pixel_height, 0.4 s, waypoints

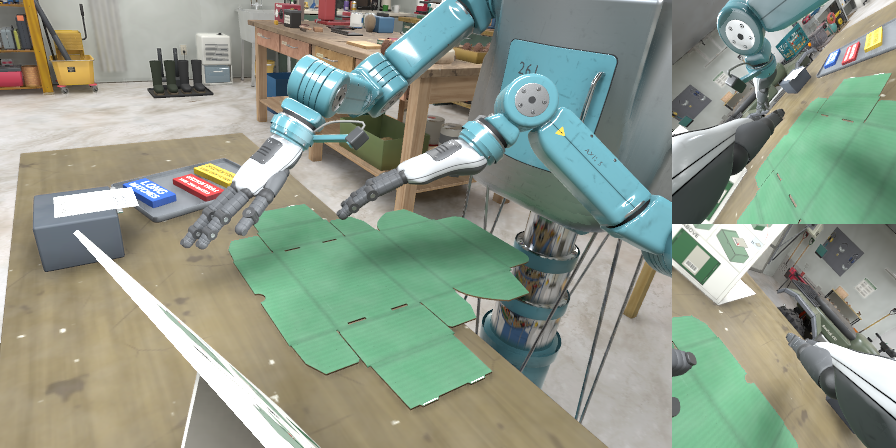R -86 328 586, 0 100 0, -76 0 -65, 30, tips 55 104 75, 27 144 96, 4 154 102. L 122 307 595, -14 99 -3, 96 14 24, 31, tips 59 -101 76, 27 -142 99, 4 -152 102. Base. Camera 404, 3 46 89, 100 -6 0

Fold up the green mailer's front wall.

R261234075500500500499i500501499m500500500 L407226096500500500565t463611548i495534524m500542523 B500500500
